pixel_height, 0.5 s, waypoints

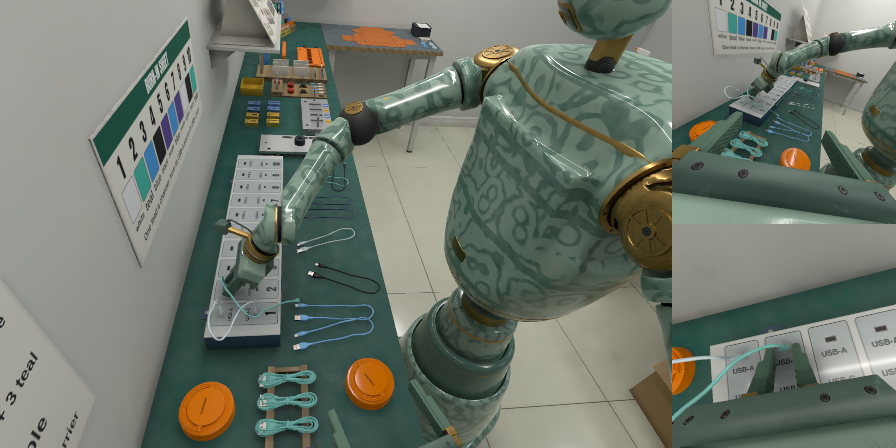R -177 651 508, -53 85 -7, -10 2 99, 23. L 96 490 198, -36 21 91, 93 1 37, 110. Base. Camera 717, 6 66 75, 100 -9 0

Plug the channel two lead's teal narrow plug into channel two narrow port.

R232278088500500500500 L376405227 B500500500
